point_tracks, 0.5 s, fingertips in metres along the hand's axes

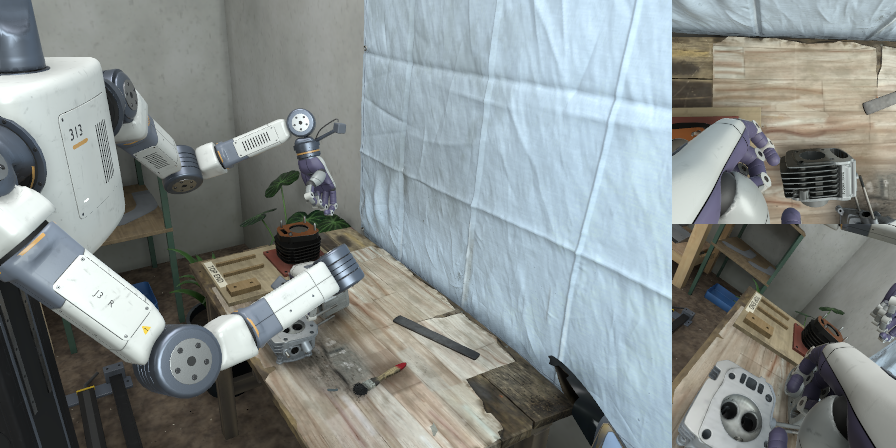R -72 170 1145, -11 78 62, -40 -61 69, 22, tips 16 21 107, 17 73 108, 6 44 74, -10 40 66, -22 39 60. L -40 -30 1340, -10 91 -40, -49 -40 -77, 28, tips 16 -17 106, 16 -77 108, 6 -44 74, -10 -40 66, -22 -38 59. Base. Camera 764, 0 -91 -42
0: (304.9, 262.6, 1.070)
1: (304.1, 312.0, 1.130)
2: (297.0, 297.6, 1.160)
3 thumb: (0.016, 0.021, 0.107)
4 index: (0.017, 0.073, 0.108)
5 middle: (0.006, 0.044, 0.074)
6 ring: (-0.010, 0.040, 0.066)
7 little: (-0.022, 0.039, 0.060)
10: (324.1, 167.9, 1.388)
11: (313.5, 206.5, 1.321)
12: (323.6, 214.7, 1.359)
13 thumb: (0.016, -0.017, 0.106)
14 index: (0.016, -0.077, 0.108)
15 middle: (0.006, -0.044, 0.074)
16 ring: (-0.010, -0.040, 0.066)
17 little: (-0.022, -0.038, 0.059)
base: (0.000, 0.000, 0.000)

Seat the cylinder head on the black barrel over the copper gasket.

0: (301.1, 260.8, 1.090)
1: (300.6, 309.2, 1.151)
2: (292.4, 295.2, 1.179)
4 index: (0.017, 0.072, 0.108)
7 little: (-0.021, 0.039, 0.060)
10: (333.7, 182.7, 1.383)
11: (328.5, 211.0, 1.286)
12: (334.2, 224.3, 1.320)
14 index: (0.016, -0.077, 0.107)
15 middle: (0.006, -0.044, 0.075)
16 ring: (-0.010, -0.040, 0.065)
17 little: (-0.021, -0.038, 0.059)
